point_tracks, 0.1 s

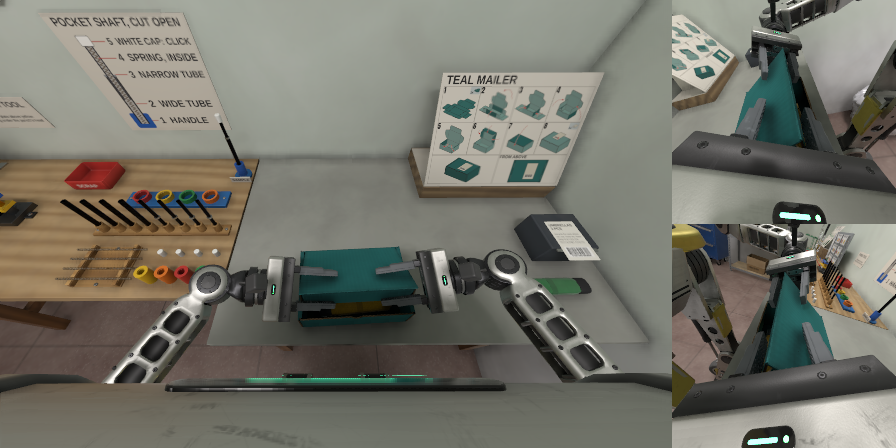R 96 122 443, -97 19 18, -17 -98 11, 50. L -12 127 440, 96 10 25, -8 99 -11, 50. Base. Head 0 55. Camera 1326, 0 -57 -82
0: (447.8, 276.2, 0.421)
1: (387.1, 302.9, 0.439)
2: (380.3, 267.1, 0.447)
10: (265.1, 285.7, 0.410)
11: (327.2, 306.1, 0.436)
12: (330.0, 269.6, 0.444)
base: (0.000, 0.000, 0.000)
head: (-0.001, 0.960)

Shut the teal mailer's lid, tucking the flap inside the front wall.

0: (445.9, 280.8, 0.422)
1: (386.6, 307.7, 0.449)
2: (378.6, 274.2, 0.454)
10: (266.9, 289.5, 0.411)
11: (326.5, 310.8, 0.445)
12: (331.3, 276.3, 0.450)
head: (-0.003, 0.958)
